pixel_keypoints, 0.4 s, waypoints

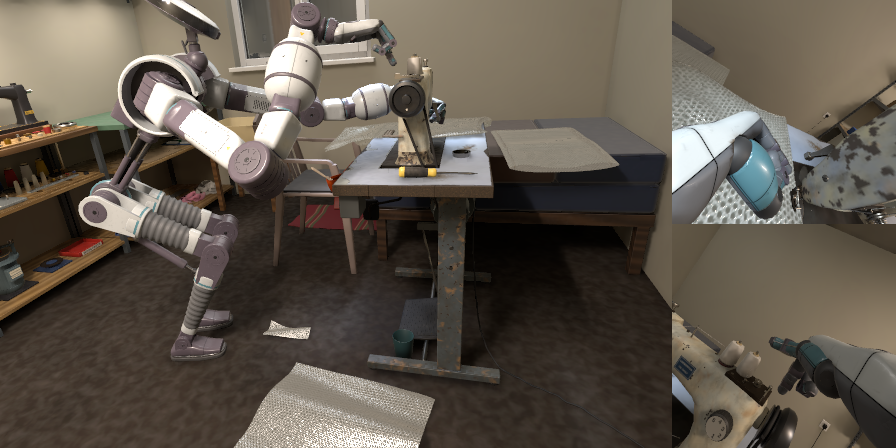R 147 -459 1240, 64 72 29, 77 -58 -25, 0, tips 81 107 104, 25 70 156, 8 55 93. L 373 -408 1714, -26 71 -66, -97 -19 18, 0, tips 30 -55 100, 26 -60 154, 8 -54 93. Base. Camera 1132, -8 -92 -39

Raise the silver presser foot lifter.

R529221505552276505558268505t452445493i500501500m501500499 L597322483591346482596347482t500500500i500501500m500500500 B500500500
